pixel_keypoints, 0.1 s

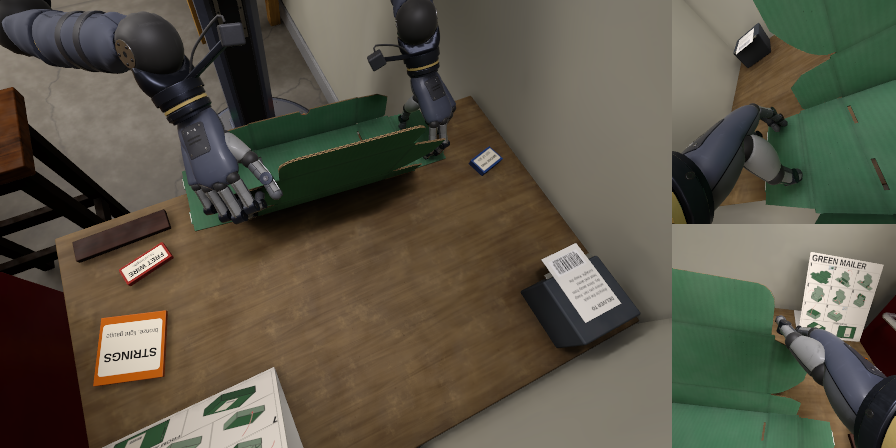R -111 -53 530, 44 36 82, 12 88 -45, 0, tips 64 95 79, 23 72 101, 5 75 107, -13 70 102, -31 62 87. L 172 -184 756, -9 44 89, -59 -75 31, 73, tips 15 -2 124, 24 -91 125, 6 -90 125, -10 -40 66, -21 -39 59. Base. Camera 631, 5 -39 -92

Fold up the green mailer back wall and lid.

R361347530417403532417419535t500500500i500500500r500499500l500500499 L596312513563350512592397511t501499500i500500500m501497501r500499500l500500500 B500500500
